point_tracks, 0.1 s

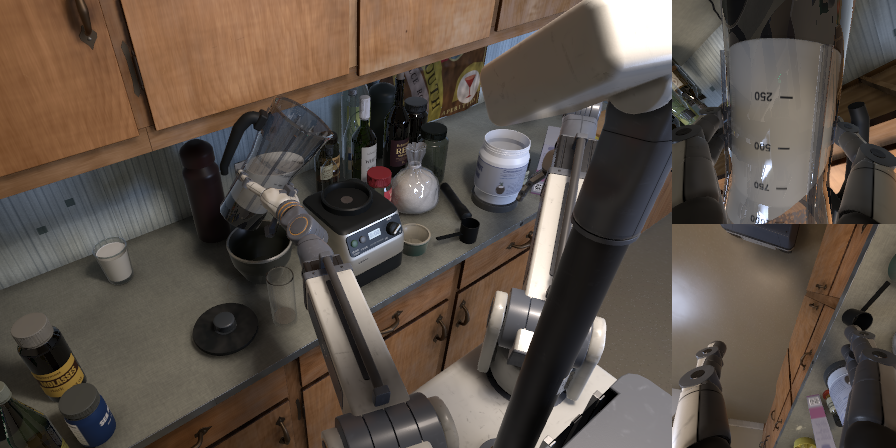R 522 -48 1182, 2 78 62, -80 -36 48, 126, tips 0 -75 146, 12 74 147, -12 74 147. L -173 -102 1157, -47 -50 72, -75 -21 -63, 101, tips 0 57 146, 12 -60 147, -12 -61 147. Camera 944, -2 -78 -62
0: (564.8, 160.3, 1.108)
1: (582.7, 213.7, 1.148)
2: (521.4, 193.1, 1.217)
3: (0.000, -0.075, 0.146)
4: (0.012, 0.074, 0.147)
5: (-0.012, 0.074, 0.147)
10: (281.9, 204.0, 1.070)
11: (239.6, 173.1, 1.119)
12: (282.7, 186.4, 1.195)
13: (0.000, 0.057, 0.146)
14: (0.012, -0.060, 0.147)
15: (-0.012, -0.061, 0.147)

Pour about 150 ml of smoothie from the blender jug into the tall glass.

0: (565.0, 160.3, 1.107)
1: (582.9, 213.9, 1.147)
2: (521.6, 193.2, 1.216)
10: (266.8, 215.1, 1.072)
11: (231.0, 180.9, 1.125)
12: (268.1, 195.6, 1.192)
13: (0.000, 0.031, 0.146)
14: (0.012, -0.036, 0.148)
15: (-0.012, -0.035, 0.148)
